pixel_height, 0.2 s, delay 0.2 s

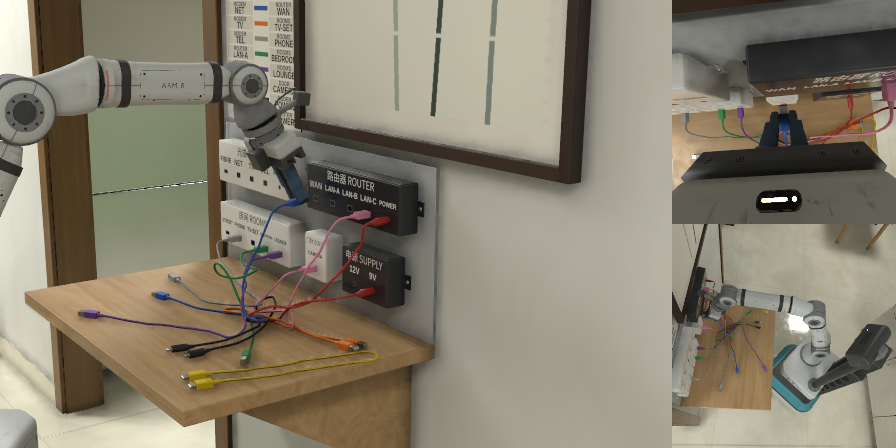R -70 347 1699, 39 88 27, 57 0 -82, 14. Base. Camera 564, 0 23 97, 100 0 0

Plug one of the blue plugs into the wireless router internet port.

R299191218496500505486 B500500500
